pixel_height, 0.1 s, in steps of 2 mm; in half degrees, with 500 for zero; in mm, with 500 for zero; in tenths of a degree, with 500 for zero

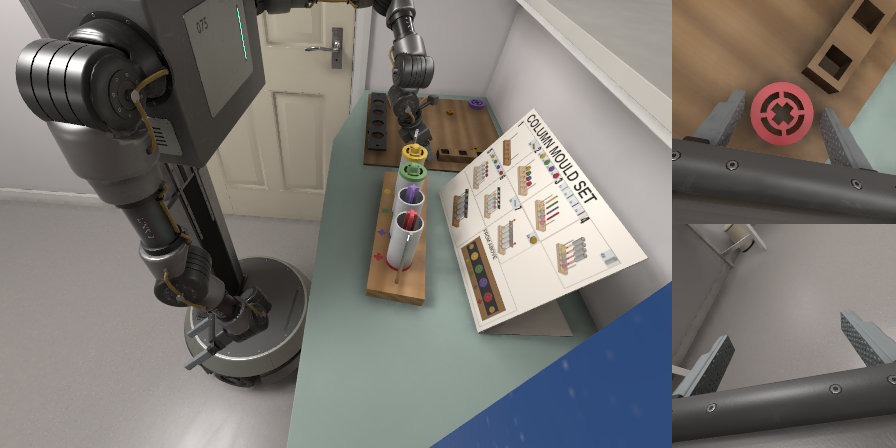R -374 900 347, -81 37 -46, -32 39 87, 110. L 290 600 867, 48 86 16, 32 0 -95, 76. Base. Camera 1487, 2 74 67, 100 -2 0

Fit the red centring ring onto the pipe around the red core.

R191347294 L422148444500500500479 B500500500
